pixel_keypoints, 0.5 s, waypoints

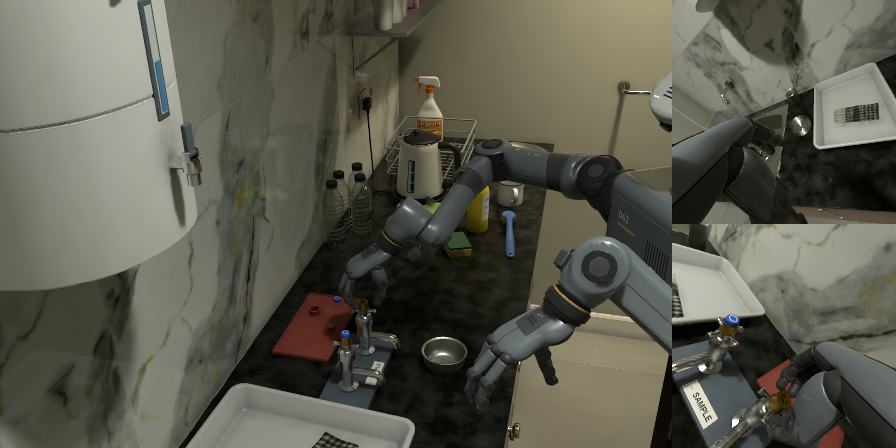R 66 173 1587, 6 89 46, -100 9 -4, 33, tips 17 22 123, 26 72 124, 6 72 124, -13 40 63. L 255 232 1022, 5 89 46, 98 -13 14, 96, tips 17 13 122, 29 -106 123, 6 -107 125, -18 -107 121. Base. Camera 1895, -5 -89 -46

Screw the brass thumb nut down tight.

R525543502535603514521622488t500500500i500500500m500500500r500500503 L680636500
